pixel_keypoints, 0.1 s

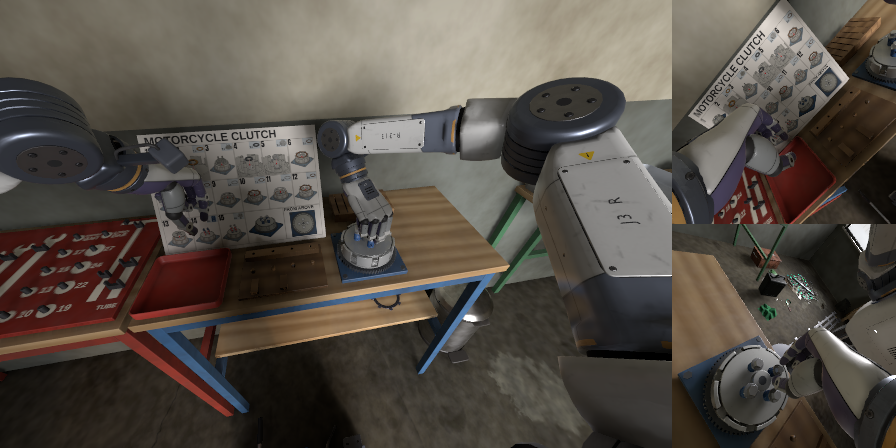R 81 26 540, -2 76 65, 61 52 -60, 10, tips 15 29 125, 15 64 125, 7 44 74, -10 40 66, -21 39 60. L -252 -4 426, 0 76 65, -9 65 -75, 11, tips 15 -28 124, 15 -66 126, 7 -43 74, -10 -40 66, -22 -39 59. Base. Camera 1307, 0 -76 -65

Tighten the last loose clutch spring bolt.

R541449497531513488540517508t500499500i500500500m500500500r500500500l500500500 L331403498356504493367485503t500500500i500500500m500500500r500500500l501500500
